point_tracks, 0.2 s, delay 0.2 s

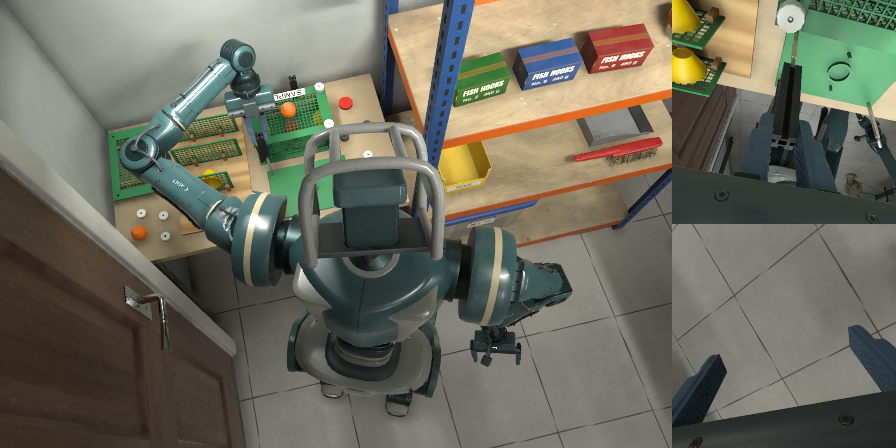R 476 400 1728, 24 66 71, -95 1 31, 110. L -185 -212 1409, 14 75 65, 98 -21 3, 19. Base. Camera 2205, -5 -39 -92
0: (493.6, 336.7, 1.642)
1: (518.4, 359.3, 1.707)
2: (473.0, 356.4, 1.748)
10: (246.6, 90.8, 1.332)
11: (266.6, 133.5, 1.410)
12: (250.6, 136.9, 1.408)
base: (0.000, 0.000, 0.000)

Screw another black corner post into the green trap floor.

10: (248.6, 95.0, 1.347)
11: (267.4, 137.2, 1.425)
12: (253.3, 140.2, 1.424)
